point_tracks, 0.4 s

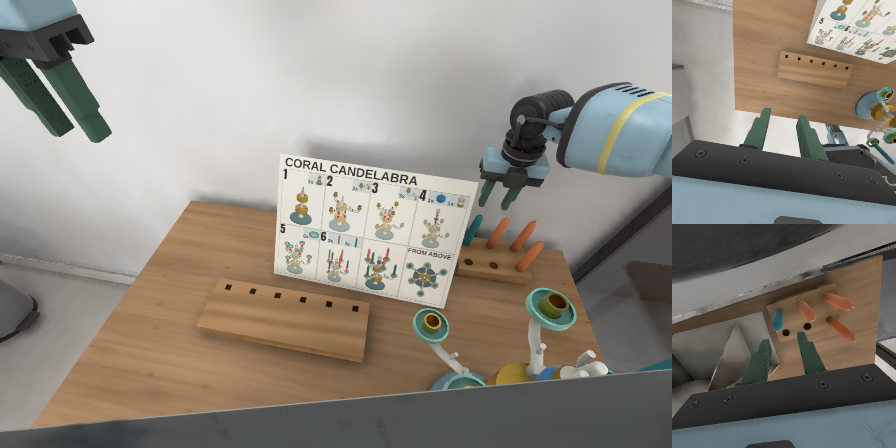R 350 -49 670, 1 66 75, 97 18 -17, 37. L -265 -101 308, 0 66 75, 97 18 -16, 37. Base. Camera 667, 0 -66 -75
0: (517.1, 156.1, 0.580)
1: (479.6, 198.8, 0.675)
2: (506.7, 203.1, 0.665)
10: (-33.3, -27.6, 0.218)
11: (98.5, 127.1, 0.303)
12: (51.7, 120.0, 0.312)
base: (0.000, 0.000, 0.000)

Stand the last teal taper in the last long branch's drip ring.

0: (515.2, 159.7, 0.586)
1: (478.3, 201.5, 0.681)
2: (505.2, 205.8, 0.672)
10: (-33.2, -27.4, 0.218)
11: (98.5, 127.2, 0.304)
12: (51.7, 120.1, 0.312)
